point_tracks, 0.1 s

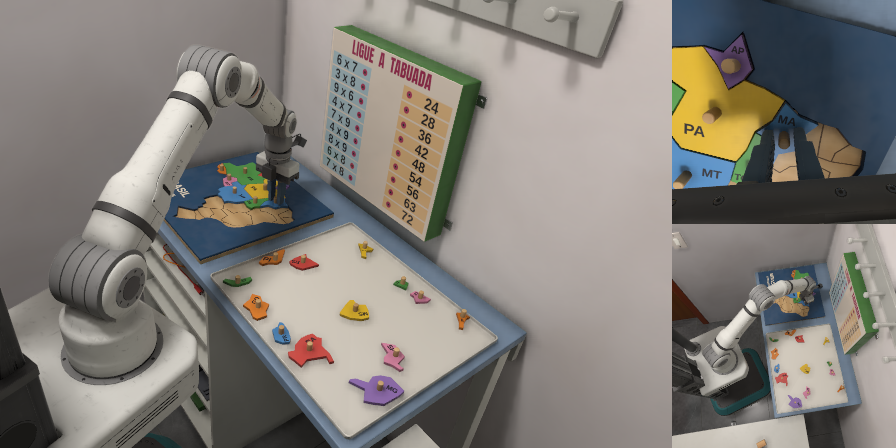R -164 -72 1460, -10 82 57, 83 39 -41, 19. Camera 1580, 10 -82 -57
0: (276.9, 157.8, 1.392)
1: (269.6, 194.1, 1.468)
2: (280.7, 199.3, 1.452)

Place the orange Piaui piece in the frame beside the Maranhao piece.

0: (277.0, 155.9, 1.389)
1: (269.7, 192.3, 1.465)
2: (280.9, 197.5, 1.449)
